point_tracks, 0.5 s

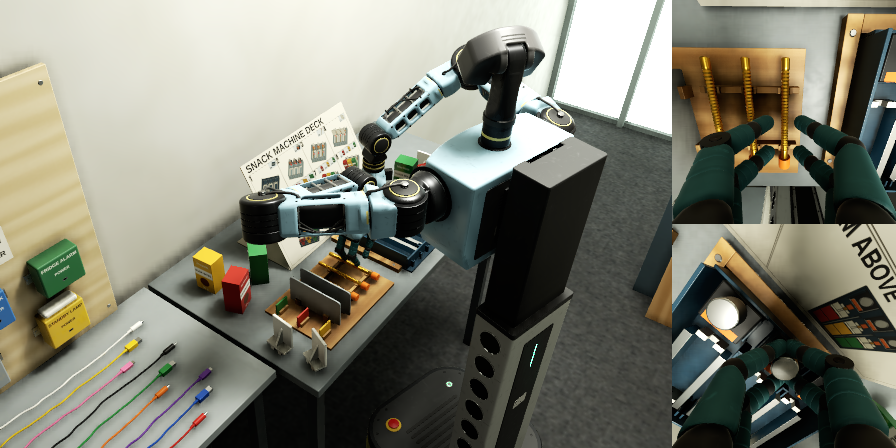R 98 -46 1801, -1 78 62, -18 -62 77, 0, tips 19 -4 131, 19 7 131, -19 6 130, -19 -5 130. L 49 78 1629, -1 78 63, 60 -50 63, 20, tips 19 18 131, 19 -18 131, -19 -18 131, -19 18 131. Base. Camera 1948, 1 -78 -63
0: (372.1, 170.8, 1.726)
1: (370.9, 208.6, 1.793)
2: (369.4, 204.3, 1.808)
3: (0.019, -0.004, 0.131)
4: (0.019, 0.007, 0.131)
5: (-0.019, 0.006, 0.130)
6: (-0.019, -0.005, 0.130)
10: (355.7, 216.7, 1.554)
11: (358.8, 249.7, 1.642)
12: (349.7, 258.1, 1.617)
13: (0.019, 0.018, 0.131)
14: (0.019, -0.018, 0.131)
15: (-0.019, -0.018, 0.131)
16: (-0.019, 0.018, 0.131)
base: (0.000, 0.000, 0.000)

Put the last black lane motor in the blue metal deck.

0: (372.6, 174.2, 1.734)
1: (371.1, 211.9, 1.801)
2: (369.5, 207.7, 1.816)
3: (0.018, 0.008, 0.125)
4: (0.019, -0.011, 0.121)
5: (-0.019, -0.010, 0.122)
6: (-0.019, 0.012, 0.121)
10: (355.7, 216.7, 1.554)
11: (358.8, 249.8, 1.642)
12: (349.8, 258.0, 1.617)
